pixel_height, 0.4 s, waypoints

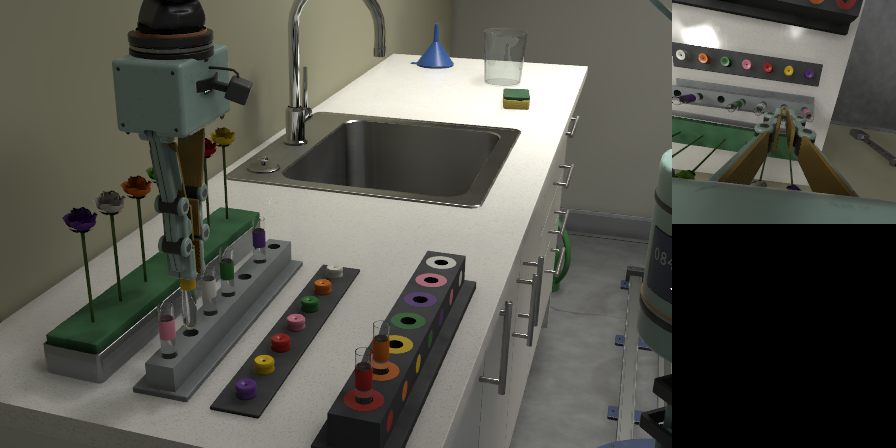R -177 420 933, 0 100 0, -31 0 -95, 9. Base. Camera 562, 0 38 93, 100 0 0

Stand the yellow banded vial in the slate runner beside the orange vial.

R229232176500500500491 B500500500
